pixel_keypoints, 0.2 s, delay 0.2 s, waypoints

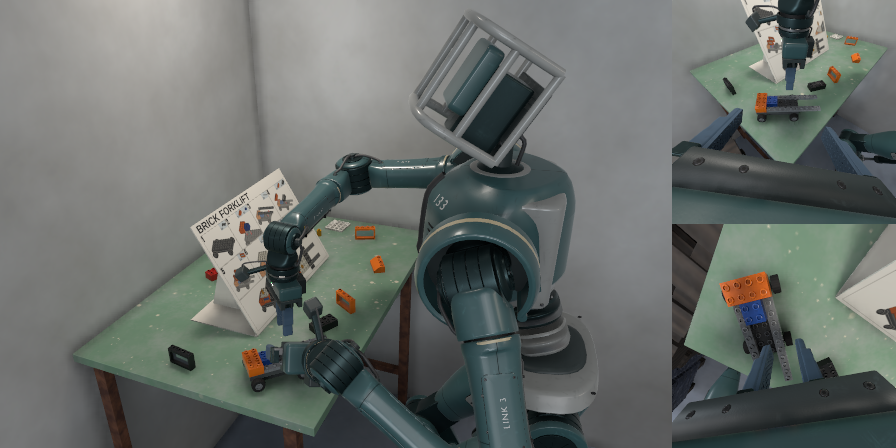R -111 218 1213, -1 91 41, -37 -38 85, 32. L -58 227 1002, -29 10 95, 96 6 28, 110. Base. Camera 802, -3 -90 -43

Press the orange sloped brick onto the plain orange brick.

R460557534466637534458619532 L484700501501687501431687501 B500500500
